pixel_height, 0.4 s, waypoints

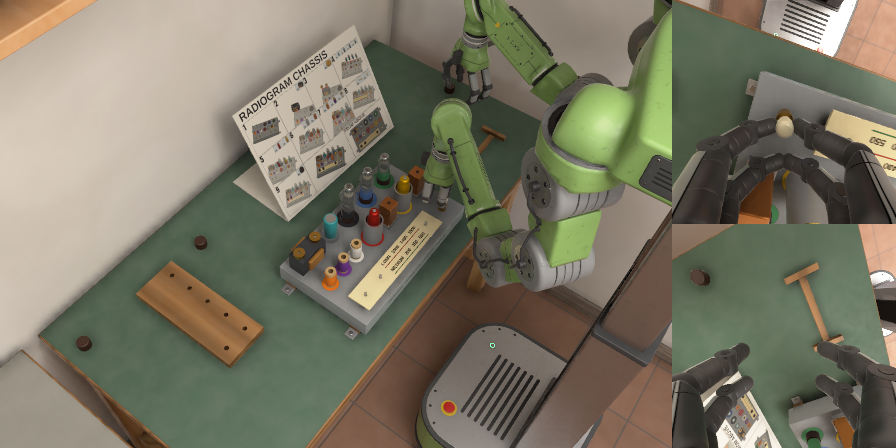R 323 1158 1251, 0 100 0, 50 0 -87, 64, tips 19 -40 146, 18 40 146, -18 40 146, -18 -40 147. L 244 1248 985, 0 100 -1, -35 -1 -93, 10, tips 19 13 146, 18 -13 146, -18 -5 143, -18 5 143. Base. Camera 1341, 1 81 59, 100 -1 0

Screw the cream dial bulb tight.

R463089183500500500501t500500500i500500500m500500500r500499500 L440193093501604500490t499483492i500524488m500514493r500486493 B500500500
